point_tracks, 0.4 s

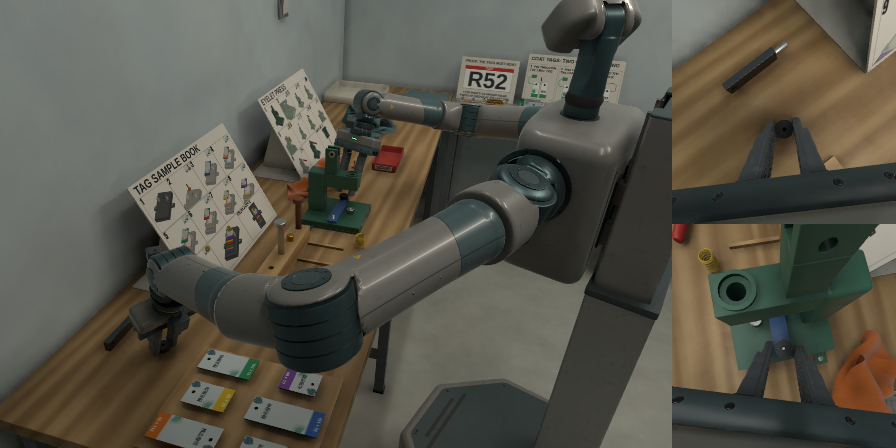R 28 -101 1526, -25 95 21, -81 -32 50, 33. L -341 237 1020, -31 62 72, 72 -34 60, 26. Base. Camera 751, 3 -86 -51
0: (354.9, 149.1, 1.500)
1: (352.0, 191.4, 1.512)
2: (337.3, 186.2, 1.539)
10: (166.8, 313.0, 0.933)
11: (172.6, 337.5, 1.034)
12: (151.0, 348.6, 1.006)
base: (0.000, 0.000, 0.000)

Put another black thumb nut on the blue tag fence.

0: (355.0, 149.1, 1.500)
1: (352.0, 191.4, 1.513)
2: (337.3, 186.2, 1.539)
10: (195.7, 277.6, 0.930)
11: (193.4, 308.2, 1.023)
12: (184.2, 312.6, 1.011)
